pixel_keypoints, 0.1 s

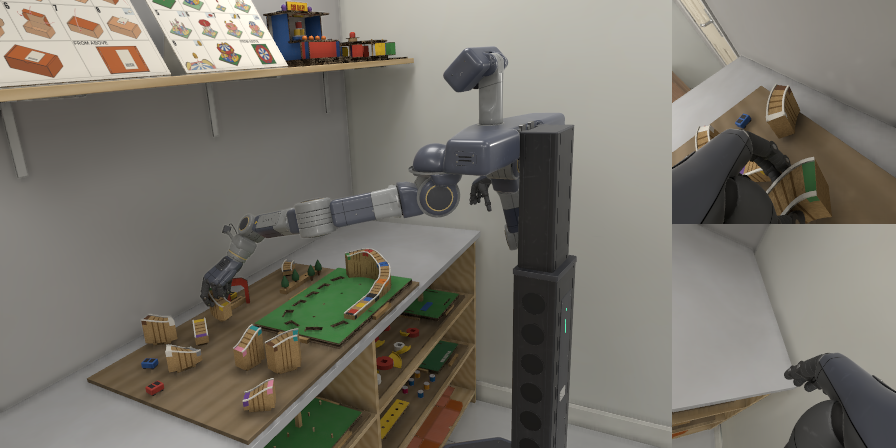R 553 -72 2050, 8 96 28, -29 -25 93, 96, tips 15 -12 123, 21 106 124, 4 106 125, -13 107 122, -28 104 102. L -348 220 1578, -7 90 44, 75 -24 62, 31, tips 15 -23 124, 24 -68 126, 7 -69 125, -9 -40 58, -21 -40 53. Base. Camera 725, -8 -96 -28

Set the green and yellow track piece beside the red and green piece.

R642424500 L380556499387605497376610502t501485497i499509498m500507498r499499498l500499499 B500500500
